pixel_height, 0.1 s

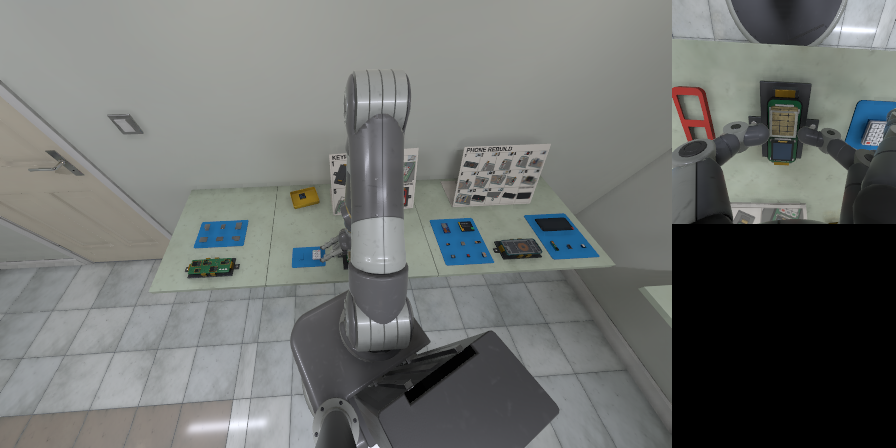R 68 862 452, 2 100 0, -100 2 -6, 33, tips 0 -29 158, 30 124 157, 0 27 160, -30 122 159. Base. Head -28 55. Camera 916, 0 82 57, 100 0 0

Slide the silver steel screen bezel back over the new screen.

R351253048500500500499t500500500i500500501m500500499r500503497 B500500500
